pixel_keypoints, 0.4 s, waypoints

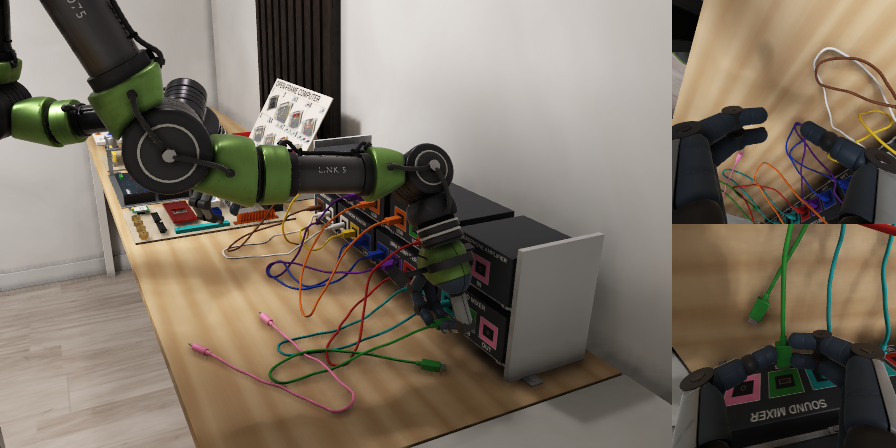R 156 154 918, 3 85 52, -46 -45 77, 10, tips 0 -14 128, 12 13 130, -12 13 130. L -213 -11 1175, 3 94 34, 58 -29 76, 32, tips 0 25 130, 12 -24 131, -12 -24 131. Base. Camera 1305, 0 -93 -36

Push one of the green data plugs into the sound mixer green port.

R607554501607658506599646497t500507496i500492495m500493496 L383400500400484502378497498t500500500i500500500m500500500 B500500500
